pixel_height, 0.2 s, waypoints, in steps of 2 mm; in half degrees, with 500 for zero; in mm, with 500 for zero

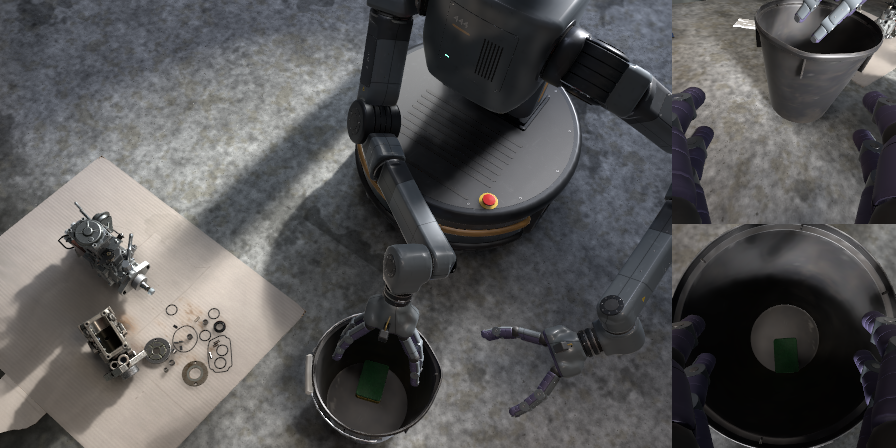R 139 1538 478, -15 87 -47, -95 0 32, 151, tips 22 -88 176, 22 87 176, -22 87 176, -22 -88 176. L 418 1557 459, -87 45 -21, -27 -7 96, 151, tips 22 88 176, 22 -88 176, -22 -88 176, -22 88 176. Camera 1823, 3 88 47, 100 -3 0

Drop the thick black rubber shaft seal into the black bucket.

R377359143500500500499t500507500i500496500m500496500r500504500 L503371133
